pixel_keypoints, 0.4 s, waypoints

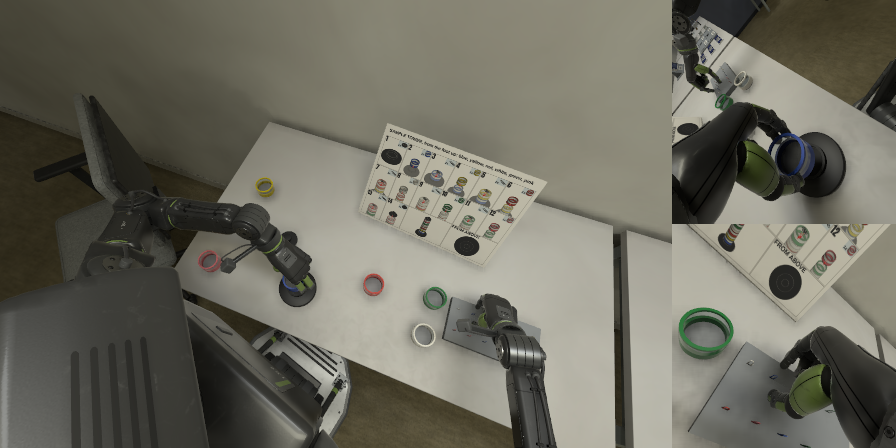R 379 243 804, 0 44 90, 37 -84 41, 18, tips 15 24 124, 15 70 125, 7 43 75, -10 40 66, -21 39 60. L -112 147 799, 0 43 90, -79 -55 26, 50, tips 15 -12 124, 24 -77 125, 6 -77 125, -10 -43 56, -22 -42 51. Base. Camera 877, 0 -44 -90

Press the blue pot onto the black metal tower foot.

R661621501638646499640620503t500500500i500500500m500500500r500500500l501499500 L451560503450572500466590505t501475496i499513498m500511497r500500500l500500500 B500500500
